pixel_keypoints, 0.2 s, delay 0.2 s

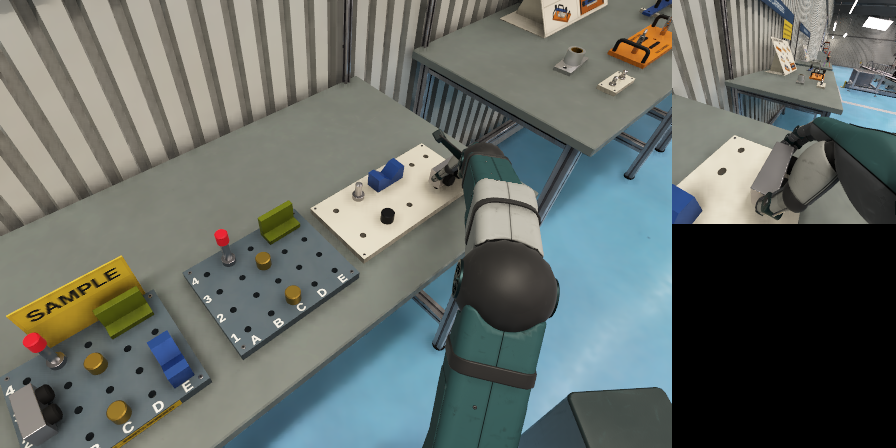R 258 -126 985, -36 22 91, 77 -48 42, 74, tips 15 4 125, 24 93 126, 6 93 125. Base. Camera 733, 1 -65 -76

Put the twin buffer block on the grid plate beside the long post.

R657345437606392447630369442t502527498i499487500m500486499 B500500500
